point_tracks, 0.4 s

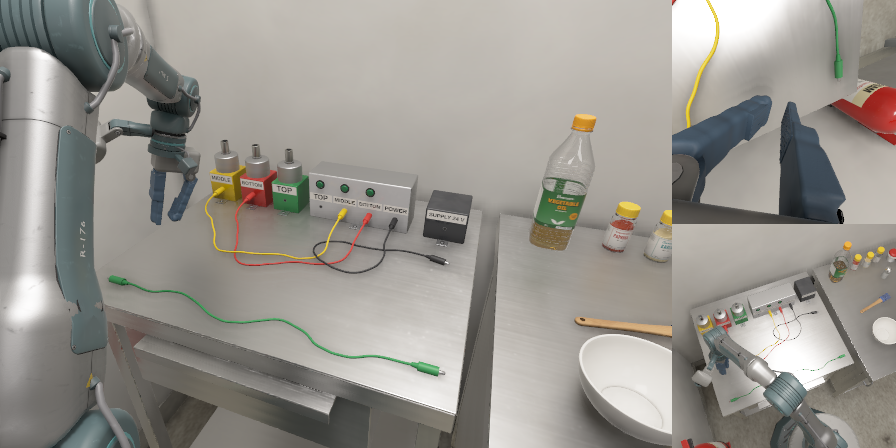R -362 -14 831, -24 92 31, -79 0 -62, 17. Base. Camera 481, 0 -86 -50
0: (165.3, 159.3, 0.794)
1: (168.5, 216.0, 0.842)
2: (149.4, 215.9, 0.819)
base: (0.000, 0.000, 0.000)

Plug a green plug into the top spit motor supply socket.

0: (134.0, 175.9, 0.736)
1: (138.5, 238.3, 0.774)
2: (120.7, 240.8, 0.741)
